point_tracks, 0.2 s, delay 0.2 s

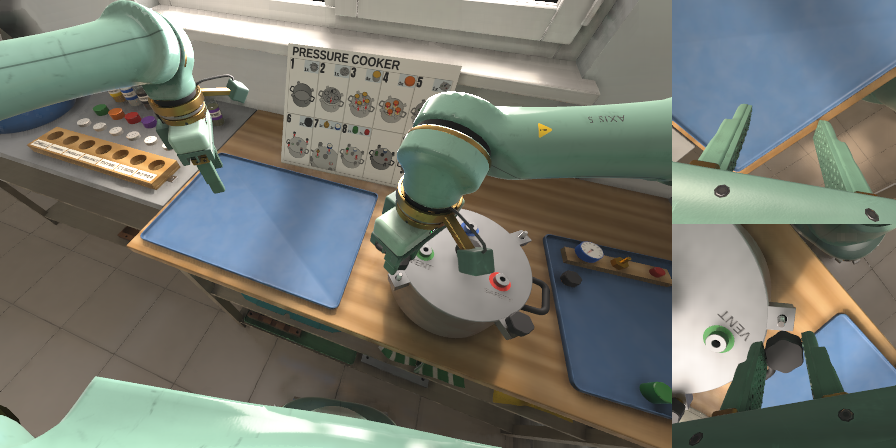R 100 53 408, -1 59 80, -79 48 -37, 32. L -222 -93 489, 1 58 82, 31 78 -55, 56. Base. Head 8 54. Camera 1315, 0 -59 -81
0: (421.3, 207.9, 0.311)
1: (411.4, 248.9, 0.417)
2: (387.8, 266.7, 0.398)
10: (184.3, 113.6, 0.391)
11: (216.4, 187.4, 0.468)
12: (214.1, 159.8, 0.510)
base: (0.000, 0.000, 0.000)
head: (0.141, 0.944)

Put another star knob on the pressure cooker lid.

0: (424.3, 222.2, 0.320)
1: (407.1, 264.2, 0.420)
2: (398.2, 271.1, 0.413)
10: (184.5, 113.6, 0.391)
11: (216.5, 187.4, 0.468)
12: (214.3, 159.8, 0.510)
